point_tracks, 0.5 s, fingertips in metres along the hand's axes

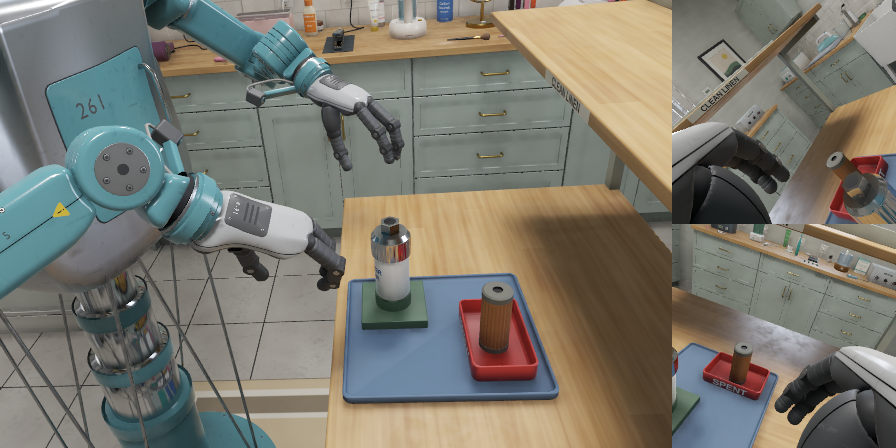R -47 52 592, 15 57 81, 98 0 -18, 55, tips 15 12 124, 21 82 125, 4 82 125. L 47 -99 827, 37 89 26, -68 7 73, 75, tips 15 -2 125, 21 -92 126, 4 -91 126. Base. Camera 1378, -9 -85 -51
0: (263.1, 205.4, 0.495)
1: (257.8, 270.7, 0.599)
2: (325.4, 272.1, 0.585)
3 thumb: (0.015, 0.012, 0.124)
4 index: (0.021, 0.082, 0.125)
5 middle: (0.004, 0.082, 0.125)
10: (337.1, 80.8, 0.795)
11: (344.4, 161.8, 0.861)
12: (390.1, 152.1, 0.792)
13 thumb: (0.015, -0.002, 0.125)
14 index: (0.021, -0.092, 0.126)
15 middle: (0.004, -0.091, 0.126)
base: (0.000, 0.000, 0.000)

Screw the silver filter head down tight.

0: (263.3, 205.4, 0.495)
1: (257.7, 270.8, 0.599)
2: (325.7, 272.2, 0.585)
3 thumb: (0.015, 0.011, 0.124)
5 middle: (0.005, 0.082, 0.125)
10: (337.2, 79.7, 0.796)
11: (344.2, 160.8, 0.862)
12: (390.7, 150.6, 0.794)
13 thumb: (0.016, -0.001, 0.124)
15 middle: (0.004, -0.092, 0.126)
